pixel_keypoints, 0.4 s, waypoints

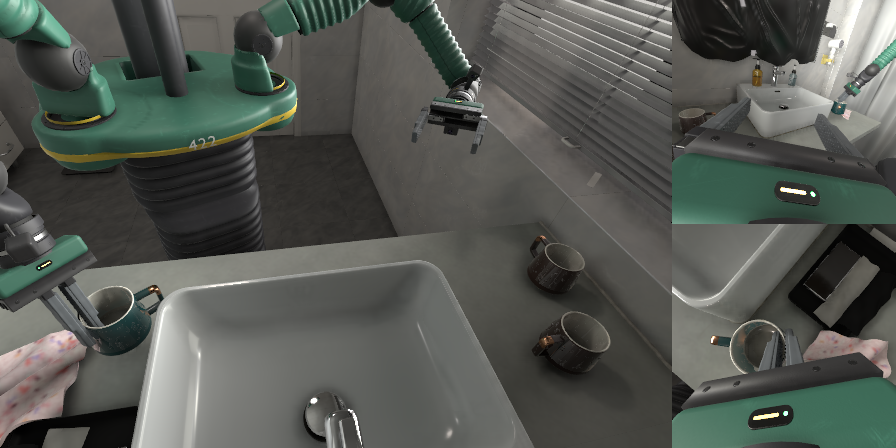R -370 166 535, 28 86 42, -46 51 -73, 8. L 225 -174 732, -40 66 -63, -92 -26 30, 110. Camera 610, 6 -72 -69

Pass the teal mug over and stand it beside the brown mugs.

R244498567296584561286596573 L616334499576367500636383503
